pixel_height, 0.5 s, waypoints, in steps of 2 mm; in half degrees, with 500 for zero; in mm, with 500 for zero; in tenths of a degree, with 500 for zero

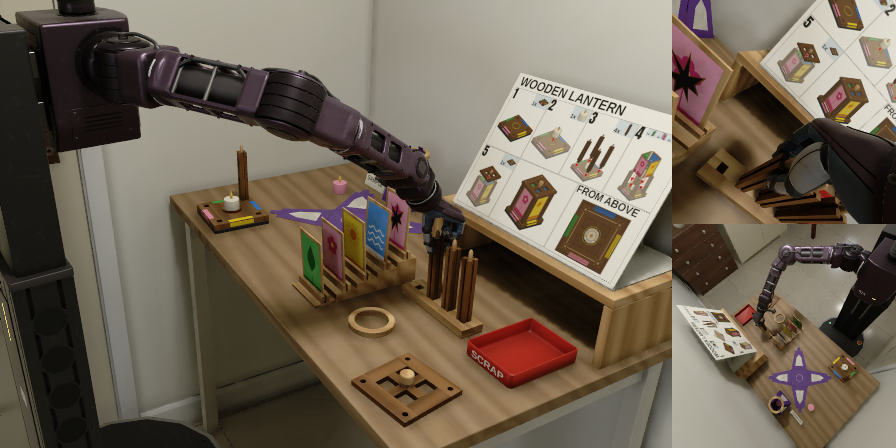R 202 578 1143, 1 100 0, 87 0 50, 17, tips 13 21 105, 20 50 106, 5 52 106, -8 34 55, -18 32 50. Base. Camera 1512, 1 42 91, 100 -1 0

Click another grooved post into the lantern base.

R438245467500500500483t502522493i498490496m499492496r500500497l501501497 B500500500
